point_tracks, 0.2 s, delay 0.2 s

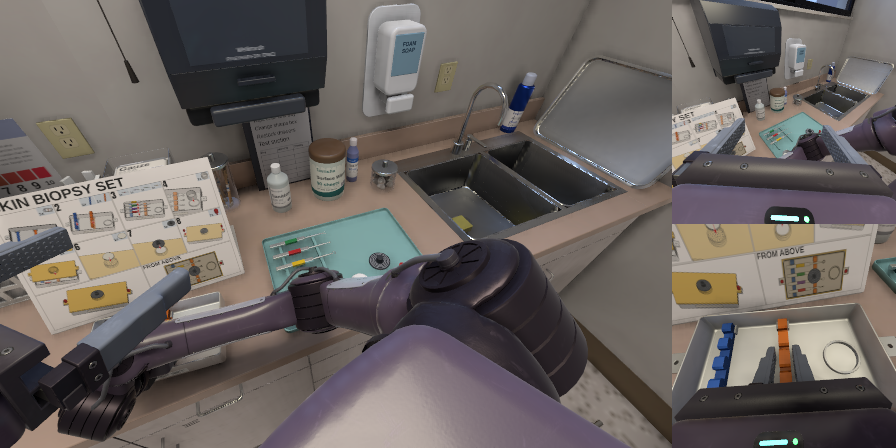R -368 238 596, -21 -6 98, 96 -20 19, 23. L -179 32 226, 29 -44 85, 95 26 -19, 110. Base. Head -53 45. Camera 625, 0 -70 -71
0: (129.7, 370.2, 0.479)
1: (146.5, 340.5, 0.592)
2: (168.8, 334.7, 0.600)
10: (-159.6, 419.8, 0.123)
11: (178.0, 288.3, 0.213)
12: (45.1, 241.2, 0.238)
base: (0.000, 0.000, 0.000)
head: (-0.917, 0.788)

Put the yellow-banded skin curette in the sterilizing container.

0: (127.4, 368.8, 0.473)
1: (143.6, 339.6, 0.585)
2: (168.6, 333.1, 0.595)
10: (-159.1, 419.3, 0.124)
11: (178.1, 288.2, 0.214)
12: (45.3, 241.0, 0.238)
